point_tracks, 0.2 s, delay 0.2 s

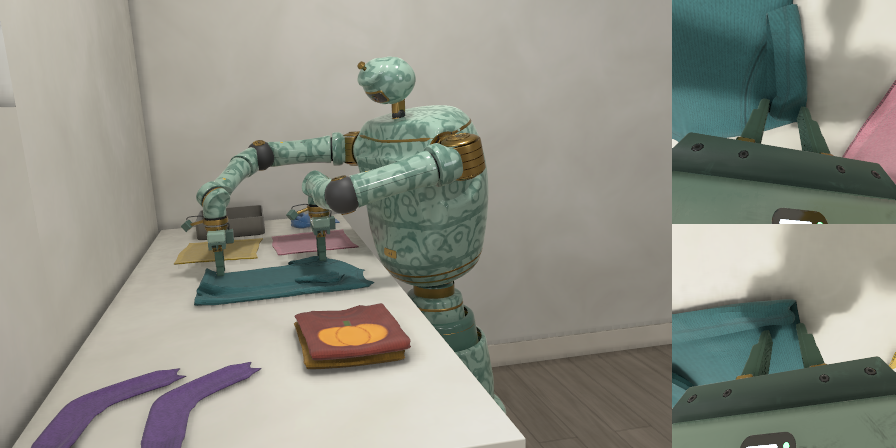R -330 130 1646, 6 97 23, -14 -22 97, 33. L -43 92 1727, 5 98 21, -14 -20 97, 38. Base. Camera 1282, -6 -97 -22
0: (215.5, 227.8, 1.619)
1: (219.4, 271.2, 1.620)
2: (220.3, 265.8, 1.672)
10: (318.3, 214.4, 1.702)
11: (319.5, 251.1, 1.755)
12: (321.9, 256.0, 1.699)
base: (0.000, 0.000, 0.000)

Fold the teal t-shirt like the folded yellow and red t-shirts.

0: (215.7, 229.2, 1.620)
1: (219.5, 272.6, 1.622)
2: (220.4, 267.2, 1.673)
10: (318.1, 215.3, 1.702)
11: (319.3, 251.9, 1.755)
12: (321.6, 256.8, 1.699)
